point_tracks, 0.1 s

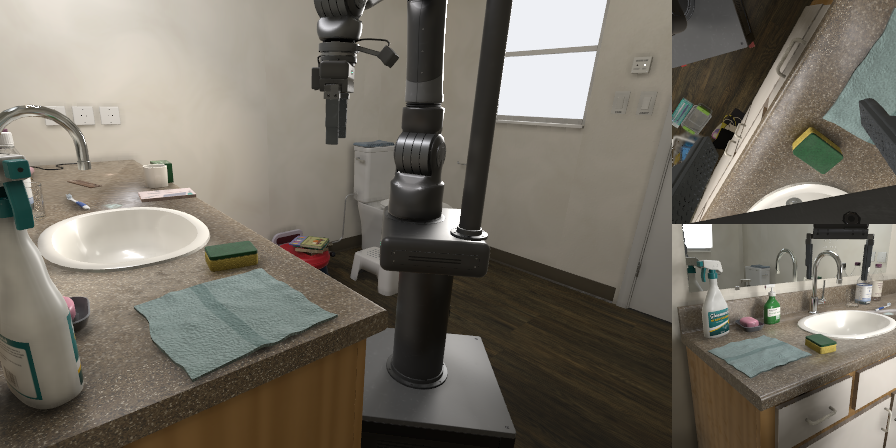R 1 -164 728, -2 95 30, -13 30 -95, 110. Camera 1139, 2 -95 -30
0: (337.4, 62.9, 0.691)
1: (340.1, 130.7, 0.789)
2: (330.6, 136.6, 0.666)

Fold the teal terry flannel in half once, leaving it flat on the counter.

hold
